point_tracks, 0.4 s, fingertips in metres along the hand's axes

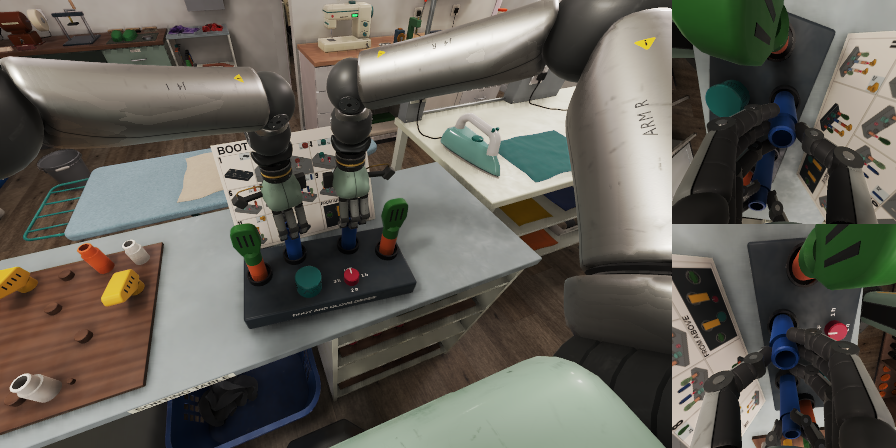R 31 -18 641, 1 71 71, 24 68 -69, 24, tips 0 -20 144, 23 12 145, 0 22 146, -23 12 145. L -109 6 618, 3 69 72, -43 -64 63, 24, tips 0 20 145, 23 -14 145, 0 -22 146, -23 -14 145. Base. Camera 1479, 0 -69 -73
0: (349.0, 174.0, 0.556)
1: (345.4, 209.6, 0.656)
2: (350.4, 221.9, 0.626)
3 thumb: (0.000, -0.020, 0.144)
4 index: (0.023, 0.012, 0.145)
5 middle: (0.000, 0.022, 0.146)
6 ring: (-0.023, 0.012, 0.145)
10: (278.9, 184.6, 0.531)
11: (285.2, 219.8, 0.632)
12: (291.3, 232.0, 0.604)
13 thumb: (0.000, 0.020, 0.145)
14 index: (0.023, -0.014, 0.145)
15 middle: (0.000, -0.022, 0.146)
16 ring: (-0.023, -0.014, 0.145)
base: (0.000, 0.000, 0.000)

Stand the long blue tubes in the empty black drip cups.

0: (349.2, 174.3, 0.558)
1: (345.5, 209.5, 0.658)
2: (350.6, 222.3, 0.627)
3 thumb: (0.000, -0.021, 0.144)
4 index: (0.023, 0.013, 0.145)
5 middle: (0.000, 0.023, 0.146)
6 ring: (-0.023, 0.014, 0.145)
10: (279.1, 185.0, 0.534)
11: (285.0, 219.7, 0.634)
12: (291.3, 232.4, 0.606)
13 thumb: (0.000, 0.021, 0.144)
14 index: (0.023, -0.015, 0.145)
15 middle: (0.000, -0.023, 0.146)
16 ring: (-0.023, -0.015, 0.145)
